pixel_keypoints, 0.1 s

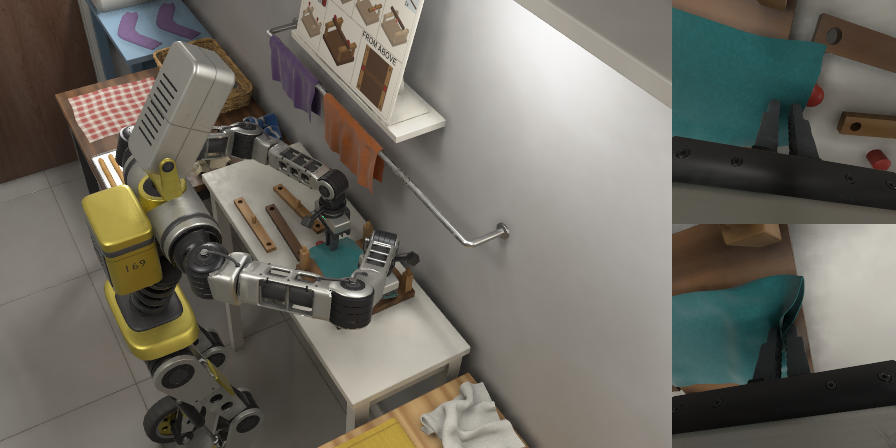R 94 181 1878, -7 64 76, 48 69 -54, 8. L -11 52 2009, -2 71 70, -48 -62 62, 12. Base. Camera 1485, 1 -71 -70

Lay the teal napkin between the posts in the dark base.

R542565499535603498539612501 L495479500493524499497532502 B500500500
